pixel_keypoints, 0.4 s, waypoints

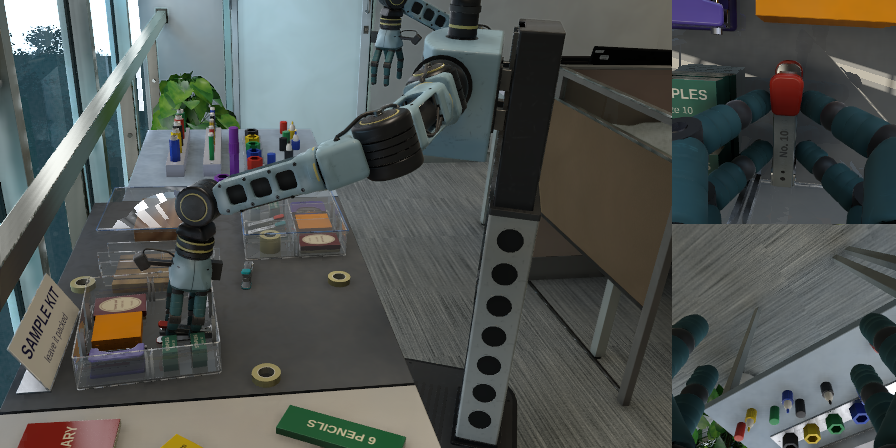R 144 -417 1826, -3 91 42, -41 37 -83, 90, tips 19 -53 131, 19 53 131, -19 53 131, -19 -53 131. L -259 171 1078, -22 93 30, -28 -35 89, 15, tips 19 16 130, 19 -15 131, -19 -15 131, -19 15 131. Base. Camera 1451, 4 -91 -42

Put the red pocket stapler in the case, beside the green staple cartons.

R552215500556275500543285500t500500500m500500500r500499500 L357547498345638496347651500t500500500i500500500m500500500r500500500 B500500500
